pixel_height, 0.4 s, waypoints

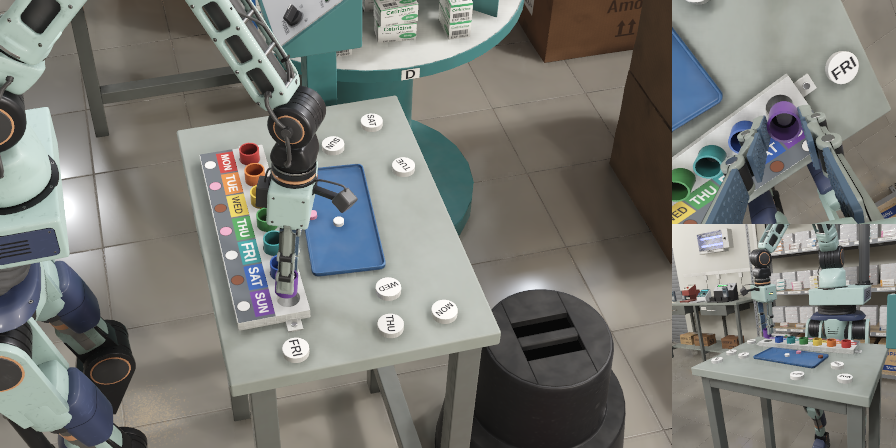R -91 1253 1153, -9 99 -11, -11 -12 -99, 34. Camera 1329, -1 71 71, 100 1 0

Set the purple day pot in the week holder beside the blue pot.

R289277065514500509495
